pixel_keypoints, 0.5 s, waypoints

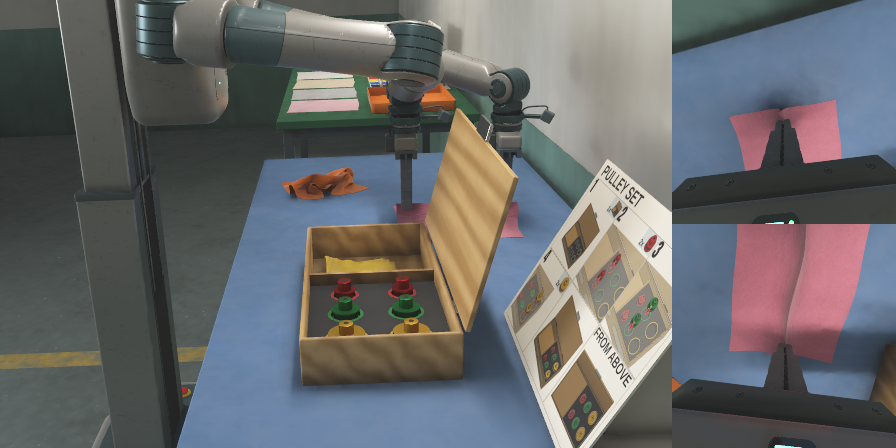R 159 -47 1720, 4 94 33, -8 33 -94, 3. L 374 -48 1701, 4 94 34, -8 34 -94, 2. Base. Camera 1379, -4 -94 -33

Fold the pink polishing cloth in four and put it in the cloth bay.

R565345486566420489566426485 L667341486664423488663421485 B500500500
